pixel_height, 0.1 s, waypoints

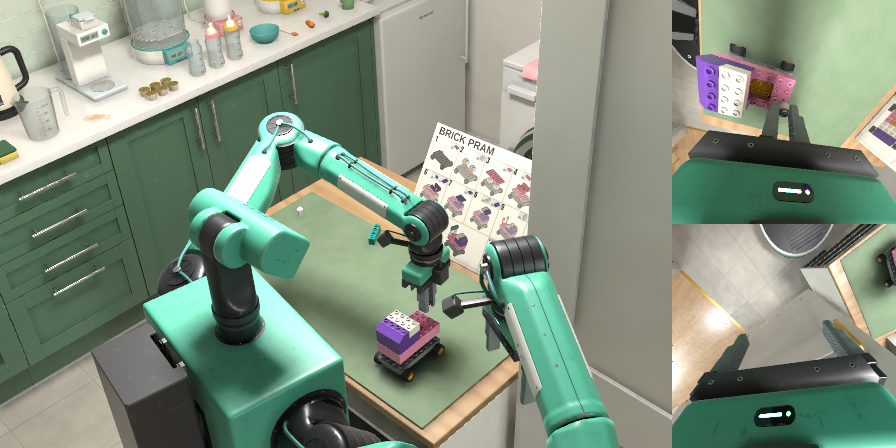R 191 963 932, 0 100 0, -28 0 96, 110. L 96 1183 1347, 0 100 0, 62 0 79, 14. Base. Camera 1314, -5 58 81, 100 8 0

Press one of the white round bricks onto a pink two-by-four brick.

R508367352500500500500 L433311117500514499486 B500500500
